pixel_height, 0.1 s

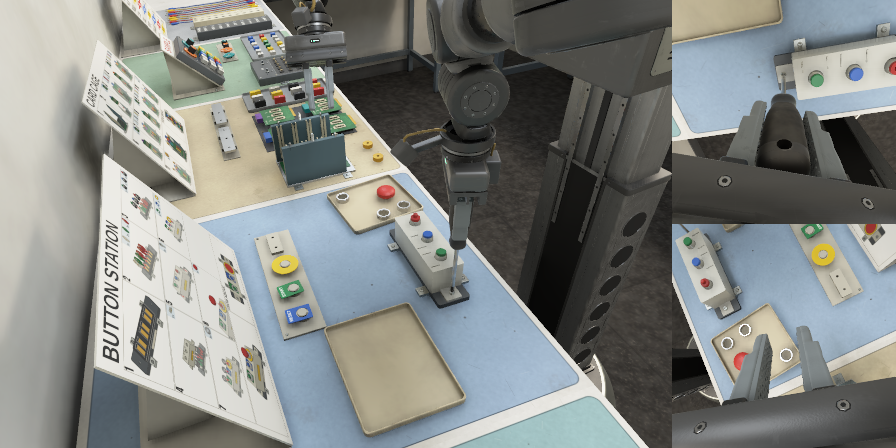R -57 380 842, 3 83 -55, -100 0 -6, 24. L 146 452 552, 0 100 0, 8 0 100, 33. Base. Camera 617, -5 62 78, 100 8 0

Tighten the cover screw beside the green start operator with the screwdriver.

R320102237 L457222164500560500468 B500500500
